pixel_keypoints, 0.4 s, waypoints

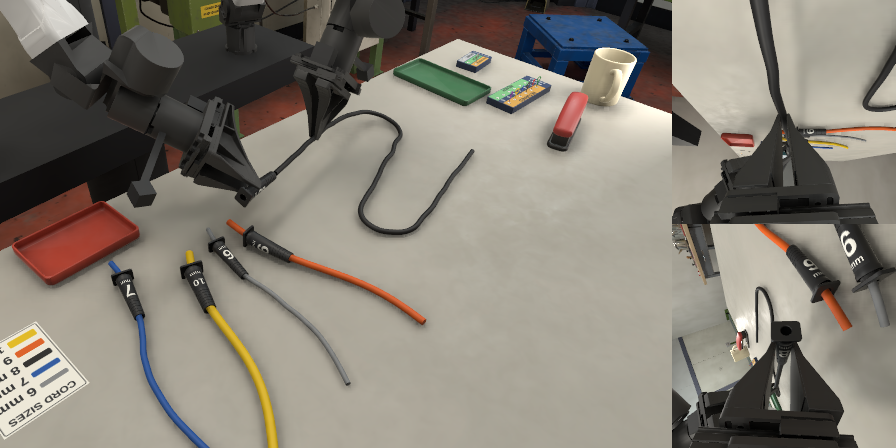R -115 -50 719, 83 38 41, -55 48 68, 16. L -31 -144 839, -38 92 11, 88 40 -26, 7. Camera 497, 6 -76 -64

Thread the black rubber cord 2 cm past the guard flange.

R328384500418435505410450495 L508253499484366500473359498
